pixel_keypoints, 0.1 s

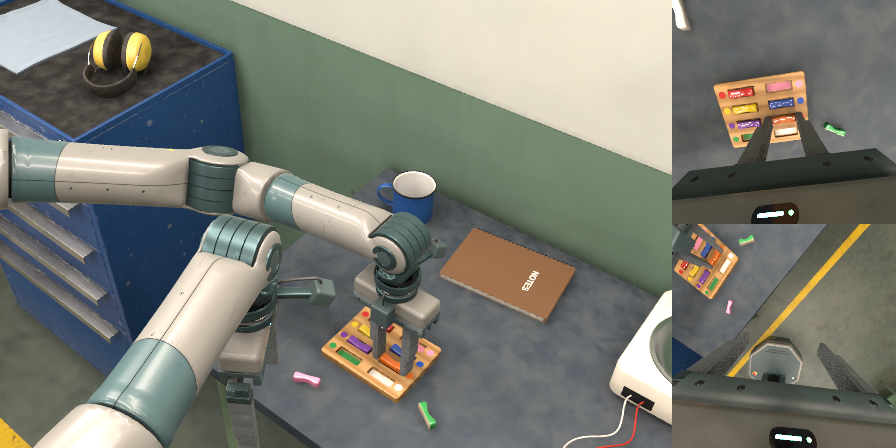R -97 222 976, 1 74 67, -10 67 -74, 128. L 93 219 1259, 1 74 67, 77 42 -48, 44. Camera 1889, -1 -74 -67

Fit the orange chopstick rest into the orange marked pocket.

R415669500433691500412836500 L558628502569714503541688501
